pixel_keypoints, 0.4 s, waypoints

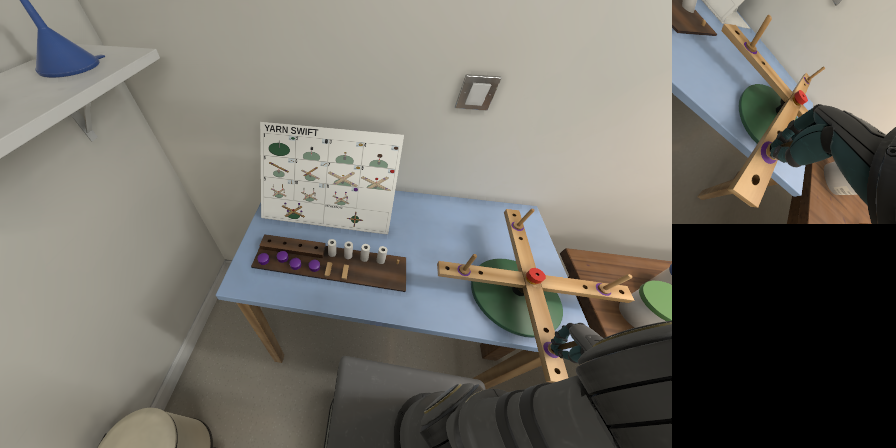R 447 250 546, 4 57 82, 18 -81 56, 0, tips 13 33 104, 18 42 104, 3 48 105. Base. Camera 682, 0 -65 -76

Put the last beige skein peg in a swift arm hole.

R757668533714695529712680528t500510497i499495498m501493497 B500500500
